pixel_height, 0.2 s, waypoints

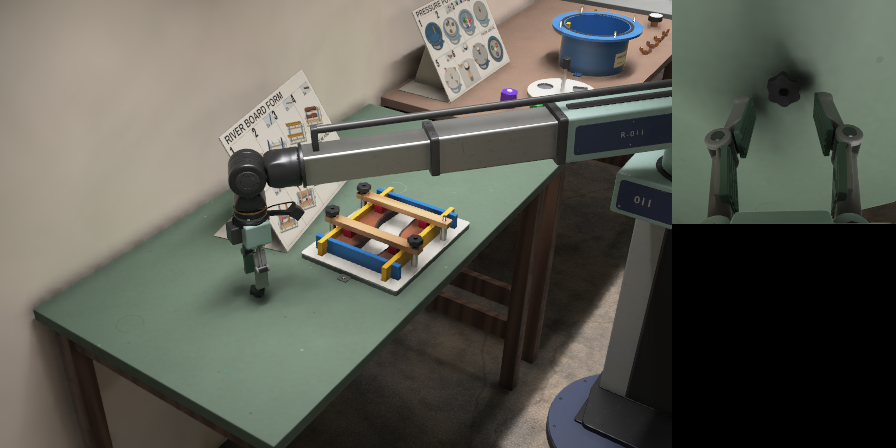R -172 940 1303, 0 100 0, 46 0 -89, 48. Base. Camera 994, -1 54 84, 100 1 0

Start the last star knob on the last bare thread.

R256280035 B500500500
